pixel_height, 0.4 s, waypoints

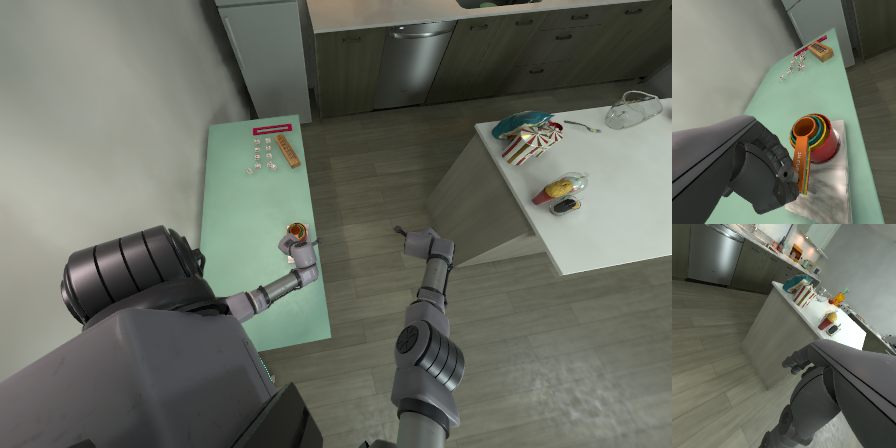R 316 823 282, 0 100 0, 81 0 59, 96, tips 15 -12 123, 26 105 124, 5 106 125, -16 106 122, -40 102 103. L -172 919 294, -1 100 0, 70 0 -71, 17, tips 15 -28 124, 22 -61 126, 5 -60 125, -12 -43 55, -28 -40 51. Base. Camera 1030, 0 92 40, 100 0 0

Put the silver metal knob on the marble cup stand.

R417242207500500500500r500500500 L294247110500603500486t502481495i499511497m500508497r500500500l500501500 B500500500
